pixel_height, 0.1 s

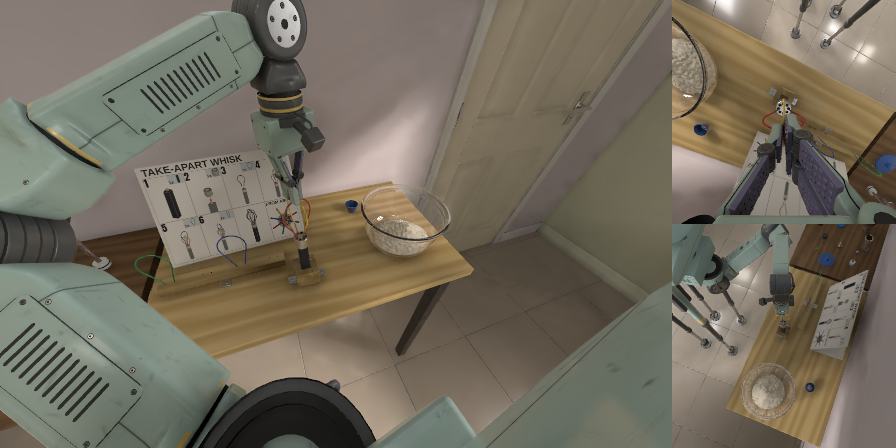R -82 254 360, -1 100 0, -73 -1 -68, 2. Base. Camera 544, 0 68 73, 100 0 0

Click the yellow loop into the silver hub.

R294198275499500500498 B500500500
